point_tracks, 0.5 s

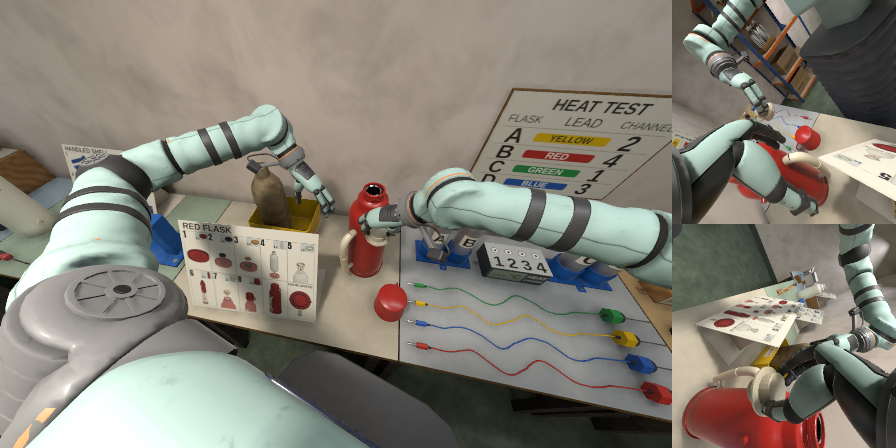R 96 17 511, 11 34 94, -97 -17 17, 32, tips 13 16 104, 19 61 106, 3 60 105. L -60 -44 573, 2 67 75, -86 -37 35, 76, tips 13 5 104, 18 -83 105, 3 -84 105. Base. Head 27 47. Camera 742, -1 -66 -75
0: (382.0, 210.0, 0.398)
1: (388.6, 232.6, 0.506)
2: (365.9, 228.5, 0.515)
3: (0.013, 0.016, 0.104)
4: (0.019, 0.061, 0.106)
5: (0.003, 0.060, 0.105)
10: (306.5, 165.3, 0.483)
11: (296.7, 199.3, 0.590)
12: (327.7, 212.4, 0.556)
13: (0.013, 0.005, 0.104)
14: (0.018, -0.083, 0.105)
15: (0.003, -0.084, 0.105)
base: (0.000, 0.000, 0.000)
head: (0.466, 0.818)

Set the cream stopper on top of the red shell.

0: (372.4, 142.4, 0.405)
1: (382.9, 180.9, 0.508)
2: (368.1, 176.0, 0.520)
3: (0.015, 0.037, 0.099)
4: (0.018, 0.047, 0.102)
5: (0.003, 0.052, 0.103)
10: (306.4, 165.4, 0.483)
11: (296.6, 199.3, 0.590)
12: (327.5, 212.4, 0.556)
14: (0.018, -0.084, 0.105)
